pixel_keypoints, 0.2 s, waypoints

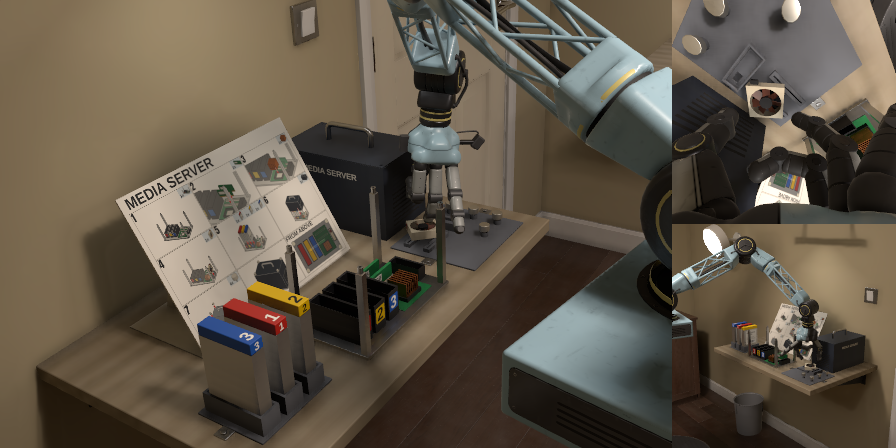R 180 -31 1586, -4 91 40, 13 41 -90, 73, tips 0 -76 176, 30 128 154, 0 20 178, -30 -25 119. Base. Camera 796, -8 -88 -46

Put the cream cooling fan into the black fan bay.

R594390500583461502594490499t500500500i500500500m500500500r500500501
